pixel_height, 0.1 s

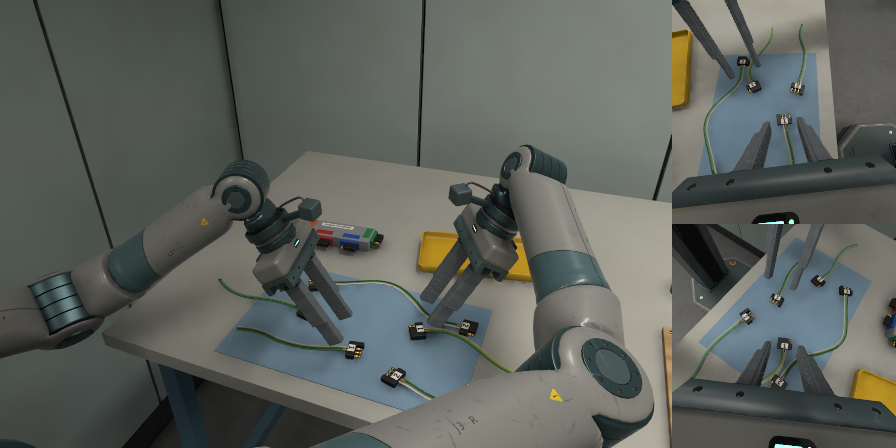R 129 582 681, -49 87 -3, -5 0 100, 48. L -24 583 650, 48 86 -13, -26 -1 -97, 48. Camera 639, -2 52 85, 100 5 0

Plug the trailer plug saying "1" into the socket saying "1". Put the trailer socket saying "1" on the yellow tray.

R431306055500501500500 L337324055501500500500
